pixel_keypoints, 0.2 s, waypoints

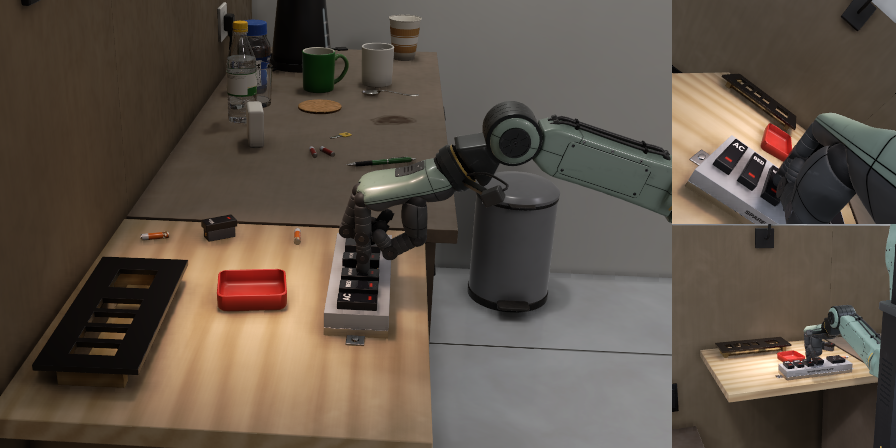R 42 52 1281, -30 87 40, -95 -30 -5, 0, tips 27 53 96, 23 59 149, 7 52 90, -14 48 80. Base. Camera 625, 2 -91 -40

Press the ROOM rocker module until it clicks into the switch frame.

R552436499533555500519549500t500500501i500499500m500500500r500500500 B500500500
